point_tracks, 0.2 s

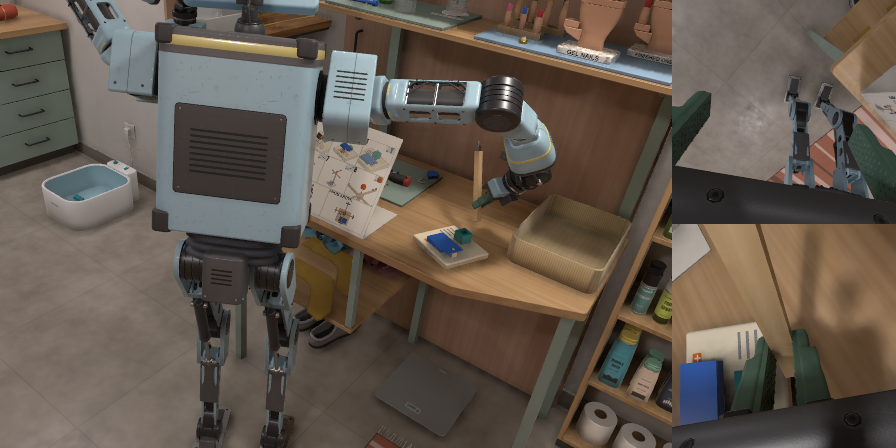R 407 -57 1650, -51 41 75, 80 -9 59, 15. L -441 -474 1719, -8 85 53, 99 12 -4, 110. Base. Camera 900, 8 -85 -53
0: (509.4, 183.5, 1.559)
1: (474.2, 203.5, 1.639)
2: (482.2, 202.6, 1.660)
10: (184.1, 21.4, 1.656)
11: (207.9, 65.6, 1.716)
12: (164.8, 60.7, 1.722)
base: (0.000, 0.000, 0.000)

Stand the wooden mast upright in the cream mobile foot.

0: (509.8, 189.0, 1.537)
1: (475.7, 205.2, 1.628)
2: (480.5, 204.5, 1.639)
10: (184.0, 21.4, 1.656)
11: (207.8, 65.5, 1.716)
12: (164.7, 60.6, 1.721)
